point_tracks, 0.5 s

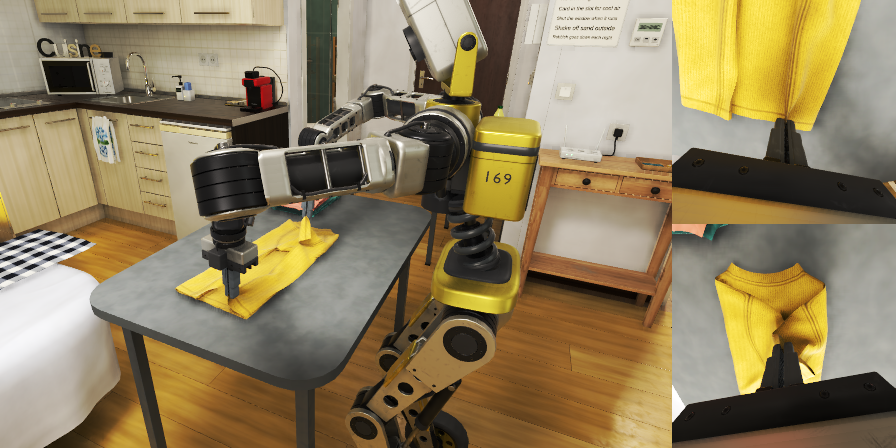R -81 -30 1157, -10 89 45, 96 21 -20, 3. L -223 143 880, -6 90 43, 87 26 -42, 2. Base. Camera 545, 2 -91 -41
0: (309.4, 172.1, 1.104)
1: (302.4, 211.5, 1.159)
2: (310.2, 213.2, 1.155)
10: (228.2, 240.3, 0.829)
11: (235.0, 291.6, 0.875)
12: (227.0, 288.2, 0.884)
base: (0.000, 0.000, 0.000)

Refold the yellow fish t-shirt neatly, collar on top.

0: (301.6, 181.4, 1.129)
1: (293.8, 219.2, 1.185)
2: (300.6, 220.5, 1.184)
10: (224.5, 244.7, 0.838)
11: (230.9, 295.0, 0.885)
12: (222.9, 291.4, 0.895)
